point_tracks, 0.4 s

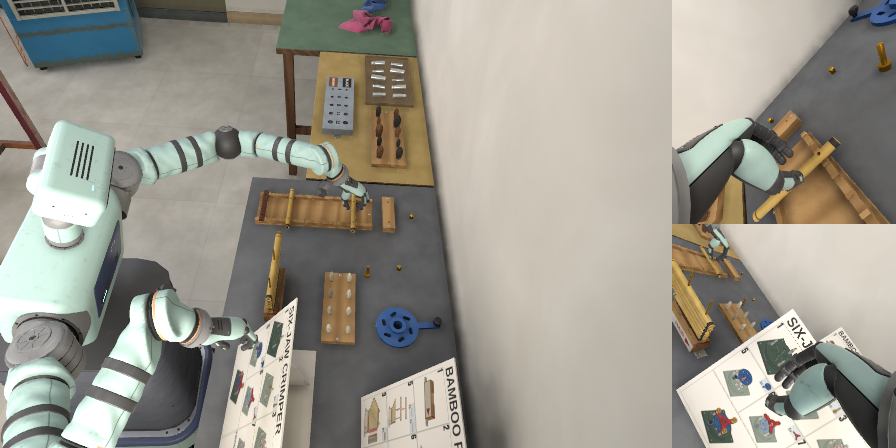R -195 230 860, -5 62 78, 97 -14 17, 19, tips 12 24 104, 18 55 105, 3 56 105. L 52 -50 1322, -5 62 78, -100 -5 -3, 19, tips 13 -23 105, 17 -55 105, 3 -55 105. Base. Camera 1063, 5 -62 -78
0: (224.5, 313.7, 0.766)
1: (223.4, 344.6, 0.856)
2: (244.0, 340.7, 0.863)
3: (0.012, 0.024, 0.104)
4: (0.018, 0.055, 0.105)
5: (0.003, 0.056, 0.105)
10: (356.2, 177.6, 1.228)
11: (345.9, 205.7, 1.322)
12: (359.1, 206.4, 1.323)
13: (0.013, -0.023, 0.105)
14: (0.017, -0.055, 0.105)
15: (0.003, -0.055, 0.105)
base: (0.000, 0.000, 0.000)

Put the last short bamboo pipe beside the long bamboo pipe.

0: (224.3, 313.8, 0.766)
1: (223.2, 344.7, 0.856)
2: (243.9, 340.8, 0.863)
5: (0.003, 0.055, 0.105)
10: (356.6, 178.0, 1.231)
11: (346.5, 205.9, 1.325)
12: (359.8, 206.6, 1.326)
